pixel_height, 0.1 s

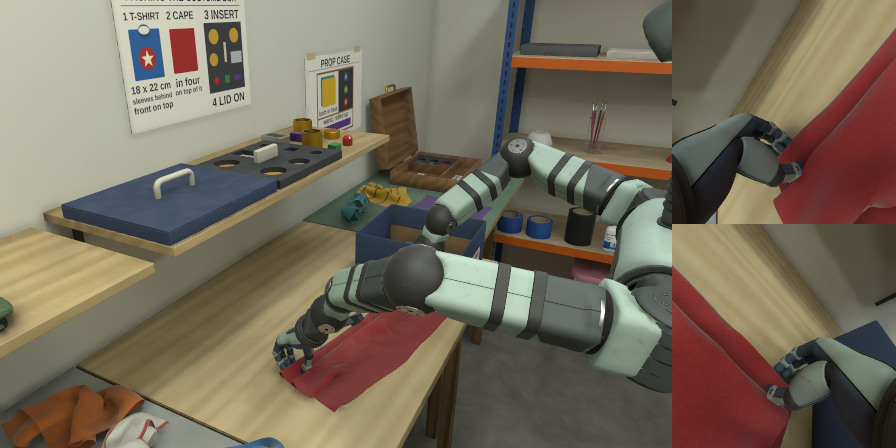R 127 681 1122, -1 100 0, -75 -1 66, 20, tips 13 23 104, 18 54 105, 3 57 105, -11 54 102. L -82 680 870, -2 100 2, 75 3 -66, 24, tips 13 -21 104, 18 -57 105, 4 -59 105, -11 -56 102. Base. Camera 693, 0 39 92, 100 0 0

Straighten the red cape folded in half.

R387301009500500500494t501507499i500497499m500498499r500497500 L296366010500500500493t501492498i500503499m500501501r500501500 B500500500
